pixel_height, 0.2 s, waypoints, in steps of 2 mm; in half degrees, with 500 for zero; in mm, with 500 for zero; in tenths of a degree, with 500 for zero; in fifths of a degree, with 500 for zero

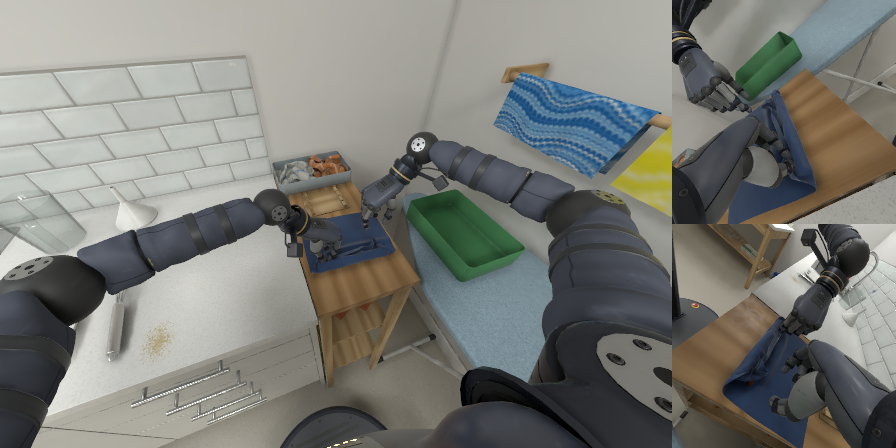R 110 464 455, 0 100 0, -93 0 -37, 23, tips 15 20 124, 15 74 125, 7 43 74, -10 40 66, -21 39 59. L -24 504 370, 0 100 -1, -94 0 -35, 0, tips 15 -39 123, 17 -54 125, 6 -44 68, -10 -40 59, -22 -40 53. Base. Head -20 46. Camera 1441, 0 72 70, 100 0 0

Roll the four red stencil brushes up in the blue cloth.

R375222489500500500501t500500500i499500500m500500500r500501499l500500500 L324257467501499500536t500524501i497468499m500500506r500500507l501501504 B500500501
